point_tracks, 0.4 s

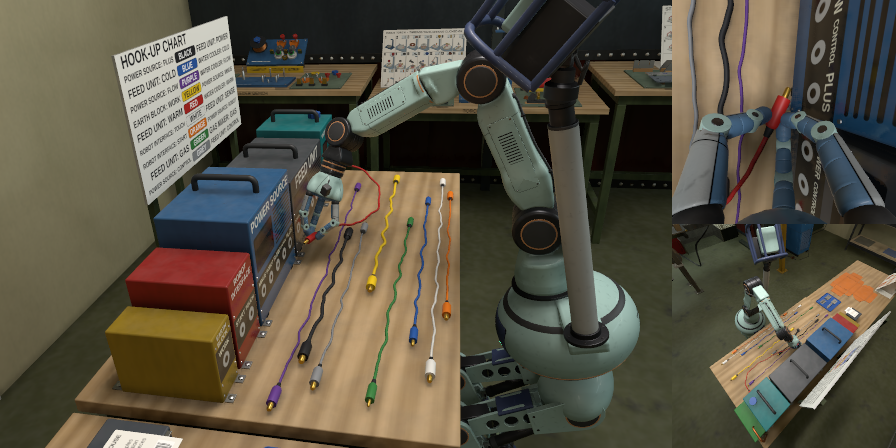R -63 18 1368, -33 94 11, -82 -35 45, 7, tips 0 -24 145, 5 1 147, -5 2 147. Base. Camera 719, -5 -89 -46
0: (325.7, 184.7, 1.355)
1: (314.2, 232.2, 1.362)
2: (305.4, 228.4, 1.374)
3: (0.000, -0.024, 0.145)
4: (0.005, 0.001, 0.147)
5: (-0.005, 0.002, 0.147)
base: (0.000, 0.000, 0.000)

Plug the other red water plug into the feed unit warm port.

0: (338.2, 163.9, 1.383)
1: (324.3, 210.2, 1.396)
2: (313.7, 202.5, 1.425)
3: (0.000, 0.000, 0.133)
4: (-0.028, -0.016, 0.117)
5: (0.027, -0.016, 0.117)
